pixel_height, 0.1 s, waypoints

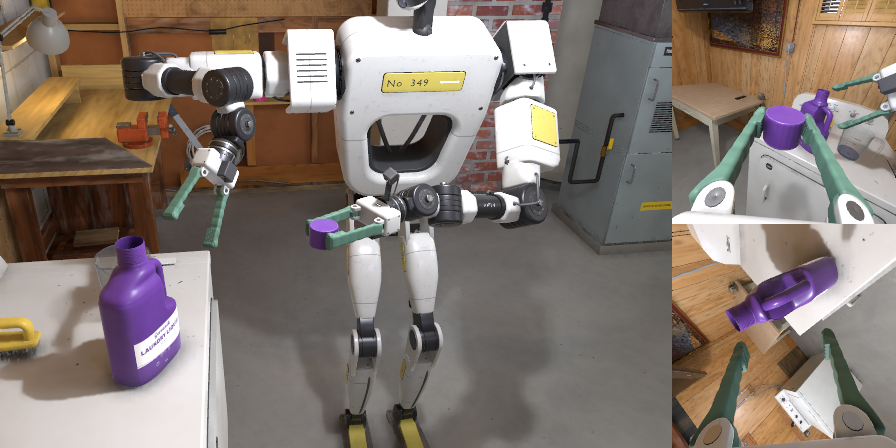R -277 573 1061, -26 63 -73, 44 75 49, 114. L -14 559 1027, -80 0 -60, -60 0 80, 53. Camera 837, 1 46 89, 100 -2 0

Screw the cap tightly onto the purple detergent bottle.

R192227266503497503500 L319235273500501500491
